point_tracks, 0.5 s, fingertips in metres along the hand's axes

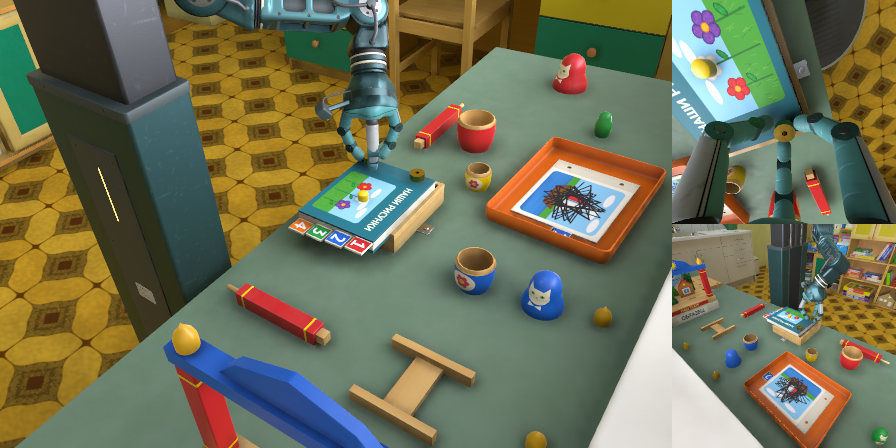R 63 -122 1093, 6 78 63, -3 -63 78, 29, tips 0 -23 152, 19 11 152, -20 11 152. Base. Camera 670, -7 -78 -63
0: (368.7, 93.7, 1.018)
1: (371.4, 162.4, 1.074)
2: (369.4, 147.5, 1.112)
3 thumb: (0.000, -0.023, 0.152)
4 index: (0.019, 0.011, 0.152)
5 middle: (-0.020, 0.011, 0.152)
base: (0.000, 0.000, 0.000)

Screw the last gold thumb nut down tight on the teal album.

0: (367.7, 93.7, 1.019)
1: (381.1, 157.7, 1.084)
2: (358.4, 151.9, 1.104)
3 thumb: (0.000, -0.021, 0.152)
4 index: (0.018, 0.011, 0.152)
5 middle: (-0.019, 0.010, 0.152)
